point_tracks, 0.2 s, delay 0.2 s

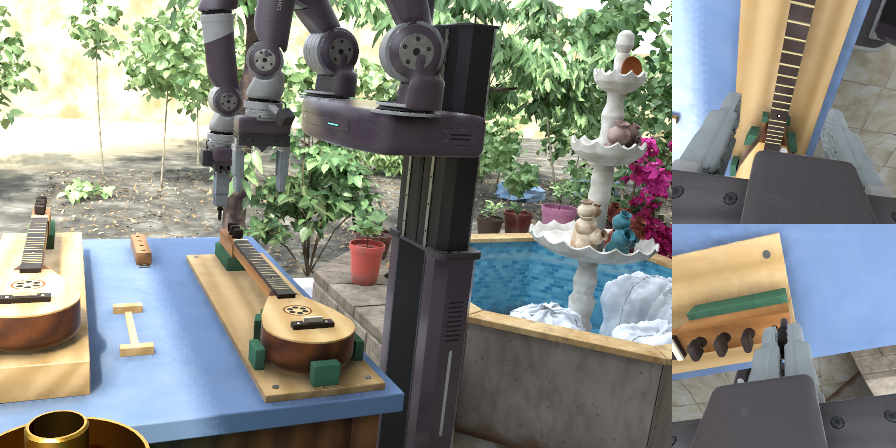R -261 -54 1506, -8 97 23, -35 -24 90, 8. L -142 -74 1232, -8 97 22, 93 -1 37, 70. Base. Camera 445, 8 -97 -22
0: (221.8, 146.3, 1.478)
1: (220.6, 200.5, 1.493)
2: (218.2, 197.9, 1.518)
10: (261.5, 117.8, 1.205)
11: (281.6, 183.4, 1.248)
12: (234.1, 182.9, 1.215)
base: (0.000, 0.000, 0.000)

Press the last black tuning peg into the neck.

0: (231.3, 153.0, 1.477)
1: (230.1, 206.9, 1.495)
2: (228.2, 205.0, 1.513)
10: (261.4, 117.7, 1.205)
11: (281.5, 183.4, 1.248)
12: (233.9, 182.8, 1.215)
